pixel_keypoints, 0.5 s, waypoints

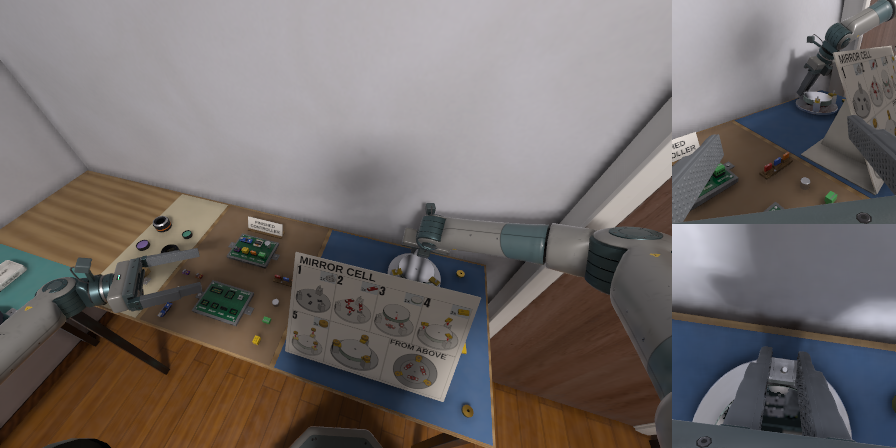R 279 89 941, 14 27 95, 95 22 -20, 25. L -355 114 703, 91 -18 38, 41 51 -76, 128. Base. Camera 1569, 0 -67 -74

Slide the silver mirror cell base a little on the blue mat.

R586540473577549474583551479 L303584499360596499358541499 B500500500
